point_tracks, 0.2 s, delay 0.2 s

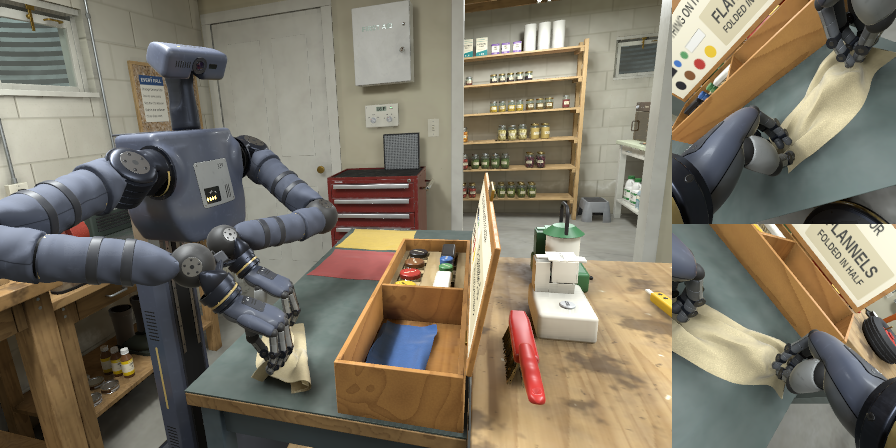R -117 243 750, 7 97 25, 100 -8 1, 0, tips 17 47 122, 27 54 125, 4 53 124, -12 49 121, -28 51 109. L -126 224 925, 11 97 23, -97 6 24, 9, tips 15 -34 124, 21 -57 125, 4 -59 124, -13 -54 122, -27 -56 109. Base. Camera 432, -7 -97 -25
0: (261.8, 297.4, 0.720)
1: (264.0, 359.7, 0.750)
2: (275.2, 358.7, 0.750)
3: (0.017, 0.047, 0.122)
4: (0.027, 0.054, 0.125)
5: (0.004, 0.053, 0.124)
6: (-0.012, 0.049, 0.121)
7: (-0.028, 0.051, 0.109)
10: (269.8, 273.7, 0.898)
11: (271.9, 324.8, 0.929)
12: (284.2, 324.8, 0.922)
13: (0.015, -0.034, 0.124)
14: (0.021, -0.057, 0.125)
15: (0.004, -0.059, 0.124)
16: (-0.013, -0.054, 0.122)
17: (-0.027, -0.056, 0.109)
base: (0.000, 0.000, 0.000)

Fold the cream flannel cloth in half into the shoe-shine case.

0: (261.9, 297.7, 0.719)
1: (264.1, 360.0, 0.749)
2: (275.4, 359.1, 0.750)
3: (0.019, 0.071, 0.108)
4: (0.019, 0.036, 0.117)
5: (0.004, 0.045, 0.120)
10: (270.1, 275.1, 0.898)
11: (271.2, 326.1, 0.930)
12: (284.9, 326.2, 0.922)
13: (0.015, -0.033, 0.124)
14: (0.021, -0.059, 0.125)
15: (0.004, -0.061, 0.125)
